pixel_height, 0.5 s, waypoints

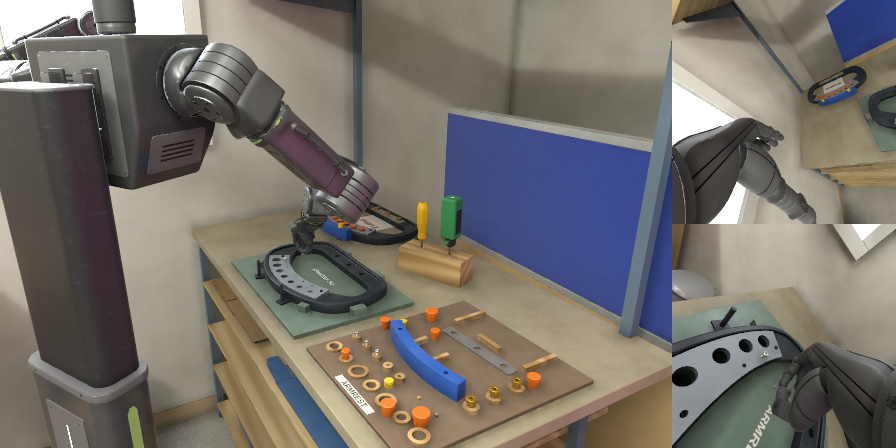R -97 542 1302, 9 99 7, -55 -1 84, 0, tips 14 32 90, 16 43 92, 5 37 56, -8 35 50, -18 34 45. L -523 121 1420, 1 100 0, -54 0 -84, 81, tips 13 10 103, 18 -89 104, 3 -90 105, -11 -90 102, -24 -88 86. Base. Camera 609, -1 33 94, 100 2 0

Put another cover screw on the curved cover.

R287261049504483494500t501504498i501496498m500501499r500500499l500500500 L139092488 B500500500
